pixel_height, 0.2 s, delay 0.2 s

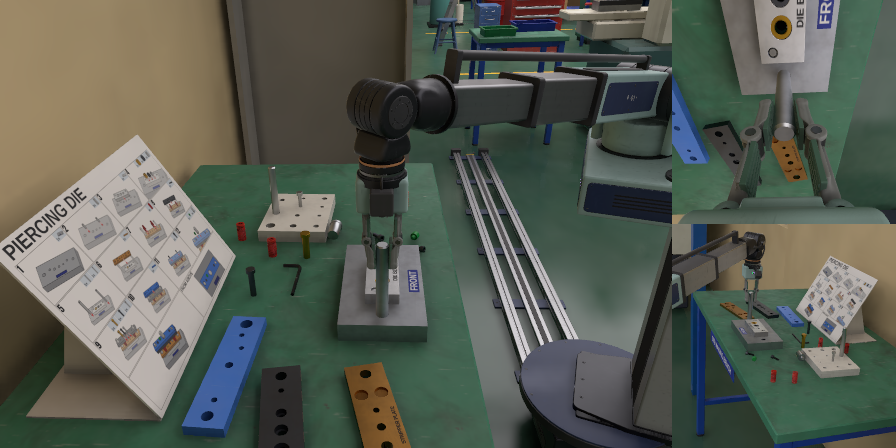R 53 417 686, 0 100 0, 100 0 -8, 19. Base. Camera 556, -2 46 89, 100 4 0

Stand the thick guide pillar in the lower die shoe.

R381261129500500500491
